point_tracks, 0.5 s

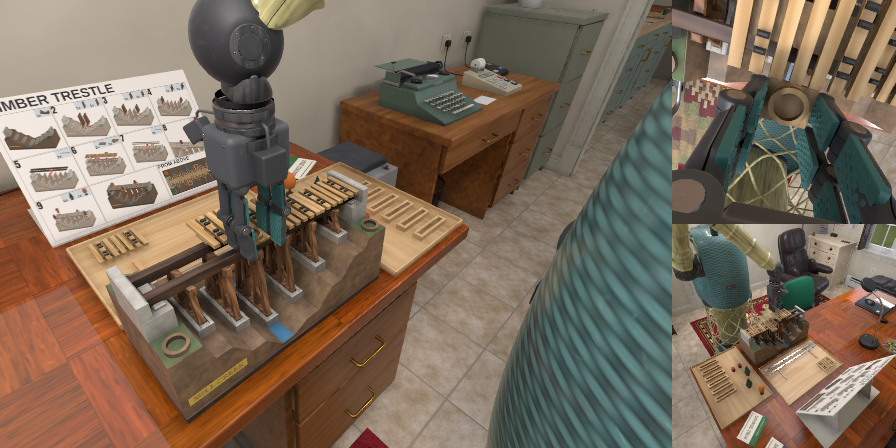R -103 12 493, -4 81 58, 69 -40 60, 35. Base. Camera 525, 4 -81 -58
0: (247.1, 146.0, 0.423)
1: (237.6, 240.9, 0.477)
2: (272.1, 223.5, 0.510)
base: (0.000, 0.000, 0.000)

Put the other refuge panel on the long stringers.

0: (248.6, 153.6, 0.428)
1: (241.9, 245.0, 0.484)
2: (270.1, 230.7, 0.512)
